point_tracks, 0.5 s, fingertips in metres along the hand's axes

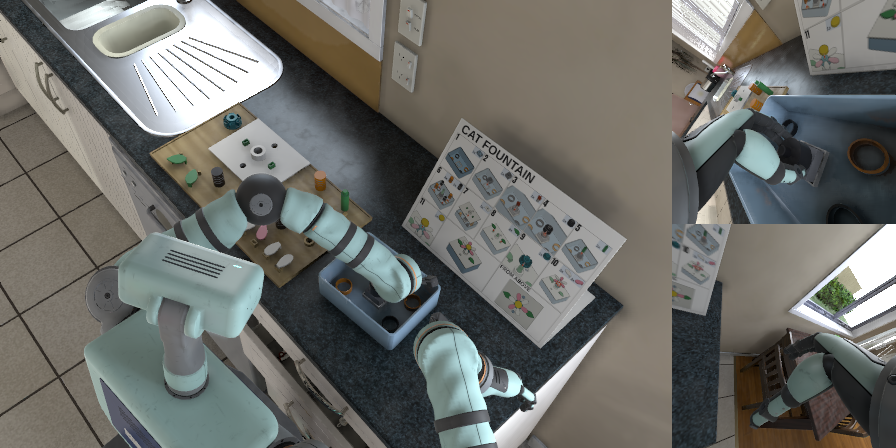R 243 273 1023, 0 59 81, 100 6 -4, 81, tips 13 -10 103, 18 89 104, 3 90 105. L 93 127 1407, 0 59 81, 32 76 -56, 37, tips 13 -13 105, 20 -62 106, 5 -63 106. Base. Camera 1269, 0 -59 -80
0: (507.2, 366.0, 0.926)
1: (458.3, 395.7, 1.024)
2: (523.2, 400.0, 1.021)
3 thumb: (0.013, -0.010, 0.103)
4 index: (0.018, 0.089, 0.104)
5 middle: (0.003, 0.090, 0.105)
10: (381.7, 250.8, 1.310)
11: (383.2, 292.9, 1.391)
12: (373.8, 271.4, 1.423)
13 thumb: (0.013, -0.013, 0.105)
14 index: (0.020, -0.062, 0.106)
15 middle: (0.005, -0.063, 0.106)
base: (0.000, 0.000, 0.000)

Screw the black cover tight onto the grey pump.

0: (507.4, 366.3, 0.925)
1: (458.5, 396.1, 1.024)
2: (523.4, 400.3, 1.020)
10: (381.8, 251.0, 1.310)
11: (381.8, 289.8, 1.395)
12: (375.4, 274.9, 1.417)
13 thumb: (0.013, -0.029, 0.101)
14 index: (0.020, -0.056, 0.104)
15 middle: (0.005, -0.057, 0.103)
